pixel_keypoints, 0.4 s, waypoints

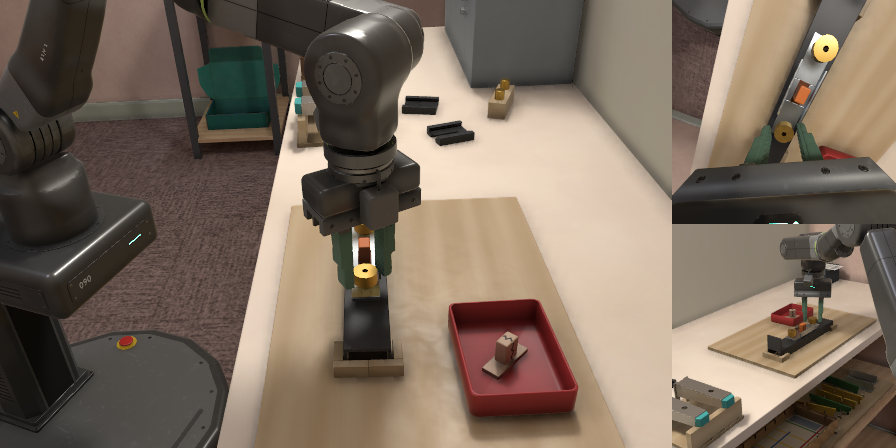R 31 48 687, 6 84 53, 89 -29 36, 35. Camera 482, -6 -84 -53

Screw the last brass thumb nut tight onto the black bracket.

R524417499511574503543557496
